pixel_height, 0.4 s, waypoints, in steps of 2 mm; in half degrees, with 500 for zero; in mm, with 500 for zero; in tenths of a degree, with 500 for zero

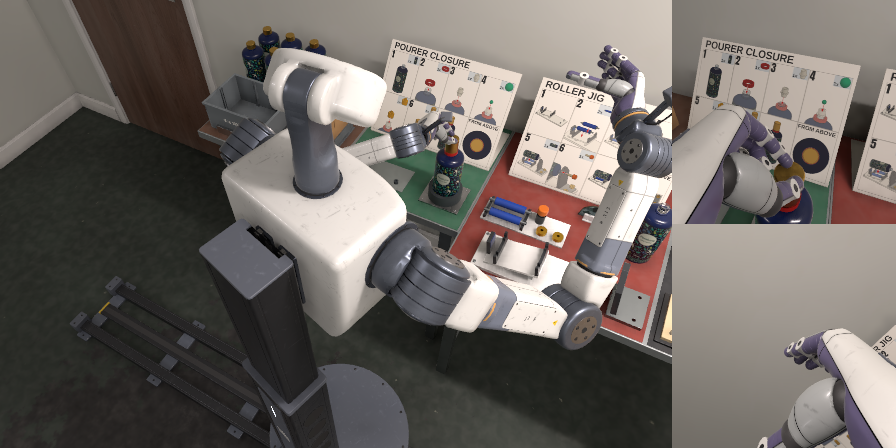R 447 618 863, -63 -13 77, 77 5 64, 96, tips 15 -12 123, 21 106 124, 4 106 125, -13 107 122, -28 104 102. L 248 968 1064, 67 72 16, 8 15 -99, 3, tips 17 -33 124, 16 -60 125, 6 -44 74, -10 -40 66, -21 -39 60. Base. Camera 2012, -5 78 63, 100 6 0

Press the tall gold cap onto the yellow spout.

R591063696500500500500 L448133527499500502507t498510500i500490501m500500500r499500500l500500499 B500500500
